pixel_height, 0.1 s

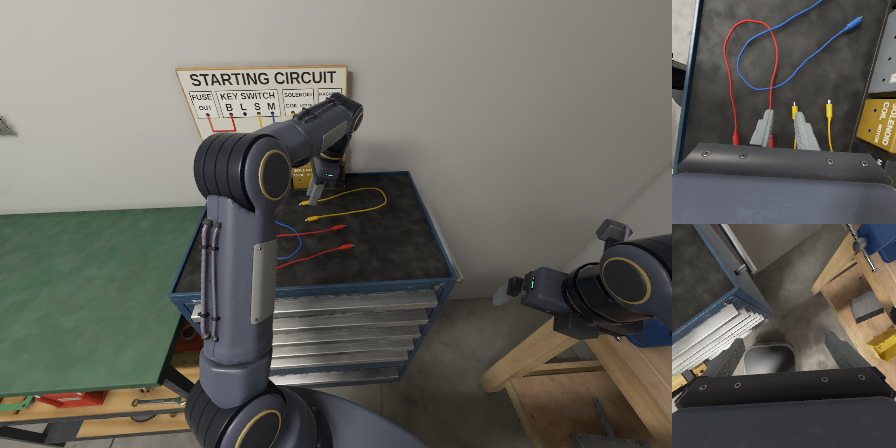R 331 412 208, 15 94 31, 91 0 -42, 110. L -62 448 549, -34 94 -7, -19 0 98, 28. Base. Head 25 45. Camera 560, 0 71 71, 100 0 0

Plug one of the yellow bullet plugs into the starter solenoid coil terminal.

R539311148500500500500 L312195112500500500500 B498501485
